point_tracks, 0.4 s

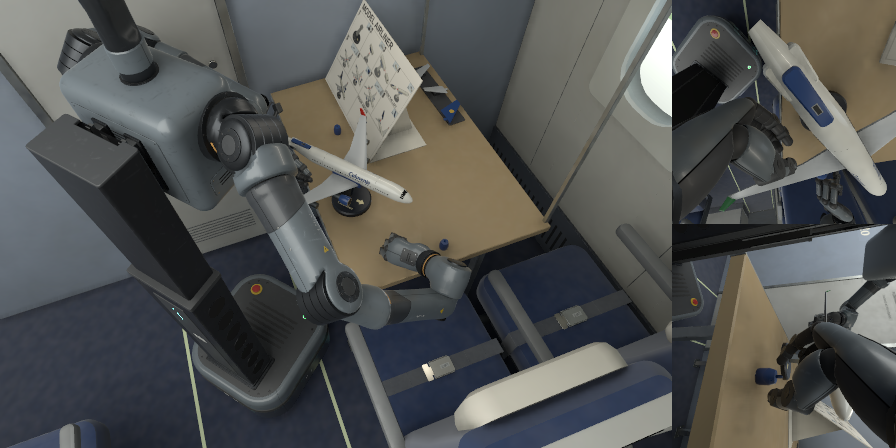R 162 61 1203, 8 -24 97, -97 -25 2, 21, tips 17 20 124, 26 72 125, 6 43 75, -13 40 66. L -80 -128 1239, 82 53 -21, 11 -51 -85, 17, tips 16 -31 123, 25 -64 125, 6 -63 124, -13 -40 67. Base. Camera 1939, -6 -55 -84
0: (400.0, 260.7, 1.087)
1: (404.8, 248.2, 1.203)
2: (389.5, 244.3, 1.203)
3: (0.017, 0.020, 0.124)
4: (0.026, 0.072, 0.125)
5: (0.006, 0.043, 0.075)
6: (-0.013, 0.040, 0.066)
10: (269.9, 153.4, 1.264)
11: (305.7, 171.5, 1.224)
12: (304.9, 179.6, 1.255)
13: (0.016, -0.031, 0.123)
14: (0.025, -0.064, 0.125)
15: (0.006, -0.063, 0.124)
16: (-0.013, -0.040, 0.067)
base: (0.000, 0.000, 0.000)

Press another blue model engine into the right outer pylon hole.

0: (399.0, 262.5, 1.102)
1: (403.7, 249.9, 1.218)
2: (388.8, 246.1, 1.218)
5: (0.006, 0.044, 0.074)
6: (-0.013, 0.040, 0.065)
10: (269.8, 153.4, 1.264)
11: (305.6, 171.5, 1.223)
12: (304.8, 179.7, 1.255)
13: (0.016, -0.030, 0.123)
